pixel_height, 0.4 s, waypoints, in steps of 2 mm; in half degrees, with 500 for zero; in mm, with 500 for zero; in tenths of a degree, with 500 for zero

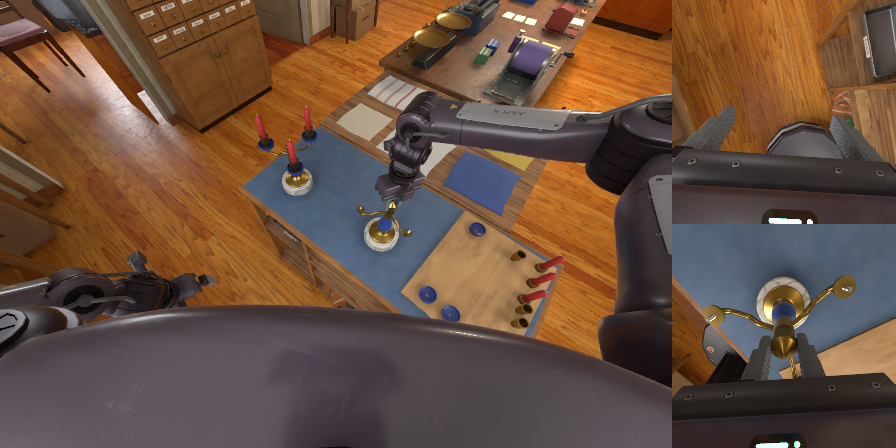R 161 577 384, 1 100 0, 93 -1 38, 29. L -376 623 144, -16 95 26, 86 0 51, 110. Base. Camera 1545, 0 88 48, 100 0 0

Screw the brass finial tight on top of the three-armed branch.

R391203484500602500490 L187292461499501500500 B500500500
